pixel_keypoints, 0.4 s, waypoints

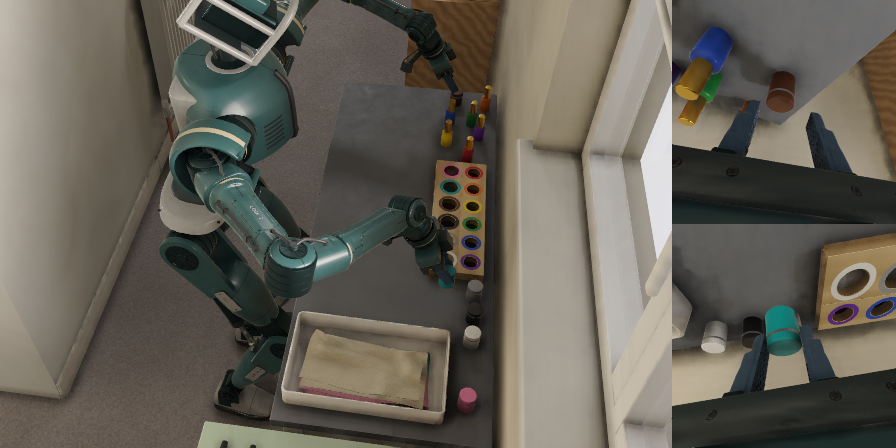R 237 101 1660, 47 61 64, 6 -75 66, 33. L 312 -387 2121, 46 52 71, -16 -74 65, 50. Base. Camera 1399, 0 -67 -75

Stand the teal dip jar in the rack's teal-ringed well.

R592441561615497565610475561 L597242500 B500500500
